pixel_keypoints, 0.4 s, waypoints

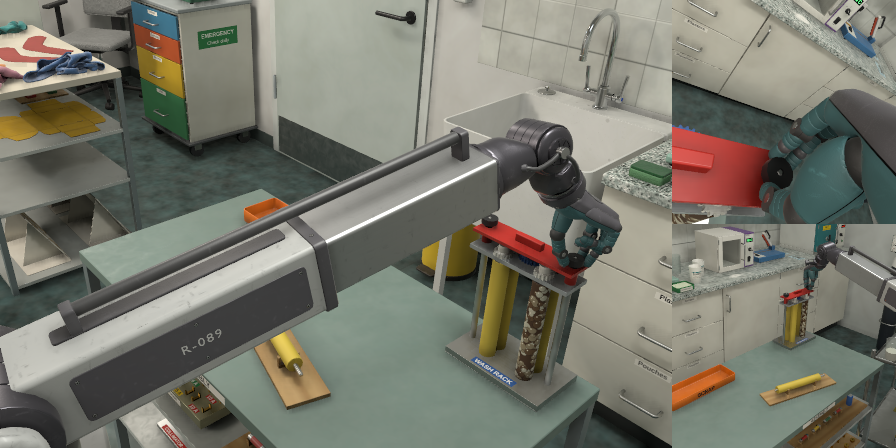R 368 52 1037, -2 87 48, 96 -12 25, 20, tips 16 30 121, 23 64 123, 6 65 123, -8 30 73, -17 31 64. Base. Camera 818, 2 -87 -49

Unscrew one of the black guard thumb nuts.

R754444499737554495739542504t499512496i499493498m500493497r500498494l501499496 B500500500
